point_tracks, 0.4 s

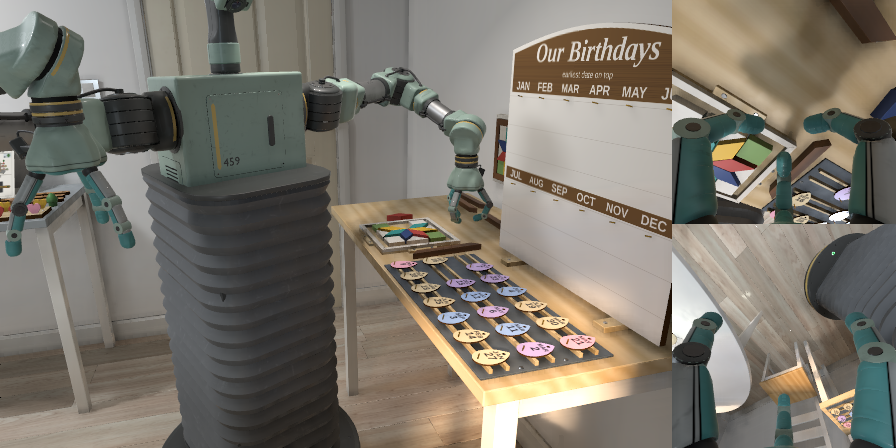R -353 12 683, 3 95 31, 80 -21 56, 142, tips 0 -82 147, 71 41 147, -71 41 147. L 348 -10 1337, 3 95 31, 98 3 -19, 47, tips 0 32 133, 27 -16 132, -27 -16 132. Base. Camera 468, -4 -95 -31
0: (63.8, 145.3, 0.646)
1: (13.6, 245.2, 0.638)
2: (141.1, 219.3, 0.728)
3: (0.000, -0.082, 0.147)
4: (0.071, 0.041, 0.147)
5: (-0.071, 0.041, 0.147)
10: (464.7, 176.2, 1.301)
11: (475.4, 219.6, 1.331)
12: (450.0, 219.0, 1.344)
13: (0.000, 0.032, 0.133)
14: (0.027, -0.016, 0.132)
15: (-0.027, -0.016, 0.132)
base: (0.000, 0.000, 0.000)

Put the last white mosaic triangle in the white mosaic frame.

0: (63.9, 145.5, 0.646)
1: (13.7, 245.3, 0.638)
2: (141.2, 219.5, 0.729)
10: (473.6, 174.4, 1.302)
11: (482.0, 217.4, 1.337)
12: (460.7, 217.7, 1.341)
13: (0.000, 0.026, 0.132)
14: (0.022, -0.013, 0.132)
15: (-0.022, -0.013, 0.132)
